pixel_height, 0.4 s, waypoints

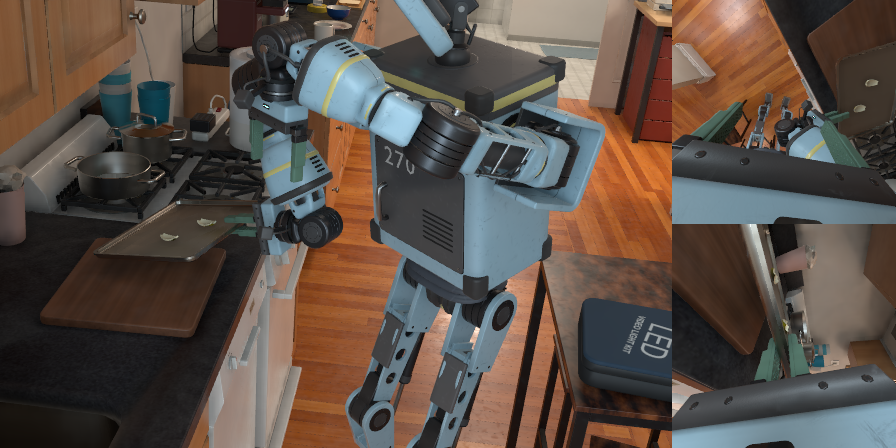R -169 769 1566, -88 23 42, -21 -97 9, 14. L -72 543 1357, 0 100 0, -62 0 78, 110. Camera 876, 3 43 90, 100 -6 0

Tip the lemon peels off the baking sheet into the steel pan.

R203198138501528502486 L275162333
